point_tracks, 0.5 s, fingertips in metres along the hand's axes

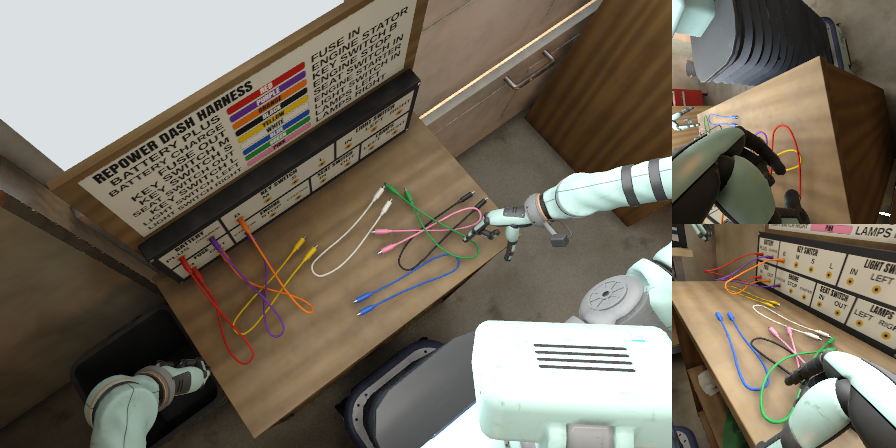R 306 47 1070, -20 74 65, -89 -41 19, 53, tips 12 -5 105, 12 84 105, 5 37 63. L -266 236 903, -38 -19 91, -91 -11 -40, 10, tips 14 -23 90, 14 -56 91, 5 -36 63. Base. Camera 1075, 0 -31 -95
0: (510.9, 200.8, 0.992)
1: (503.5, 253.7, 1.063)
2: (469.3, 238.7, 1.077)
3 thumb: (0.012, -0.005, 0.105)
4 index: (0.012, 0.084, 0.105)
5 middle: (0.005, 0.037, 0.063)
10: (188.3, 395.5, 0.794)
11: (169.9, 361.4, 0.896)
12: (188.2, 361.4, 0.909)
13 thumb: (0.014, -0.023, 0.090)
14 index: (0.014, -0.056, 0.091)
15 middle: (0.005, -0.036, 0.063)
base: (0.000, 0.000, 0.000)

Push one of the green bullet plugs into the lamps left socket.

0: (513.6, 198.0, 0.976)
1: (505.9, 252.0, 1.047)
2: (471.0, 236.7, 1.061)
3 thumb: (0.012, -0.005, 0.104)
4 index: (0.013, 0.084, 0.105)
10: (188.2, 395.5, 0.794)
11: (169.9, 361.4, 0.896)
12: (188.2, 361.4, 0.909)
15 middle: (0.005, -0.037, 0.063)
